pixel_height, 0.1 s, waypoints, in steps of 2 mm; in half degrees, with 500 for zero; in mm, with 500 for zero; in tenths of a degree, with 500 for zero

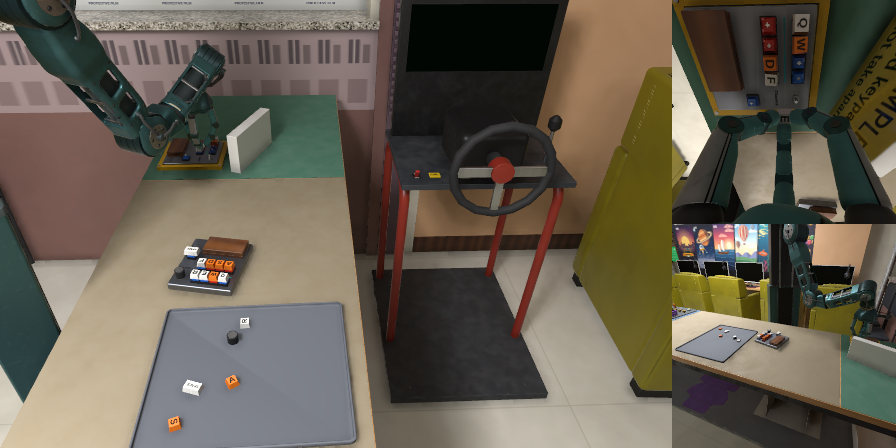R -365 621 1240, 0 100 0, 88 0 -48, 10, tips 0 -15 153, 14 8 152, -7 4 152. Base. Camera 1495, 0 58 81, 100 -1 0

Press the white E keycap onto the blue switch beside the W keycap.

R203137436503506499490t500505498i494494497m503499498 B501500500
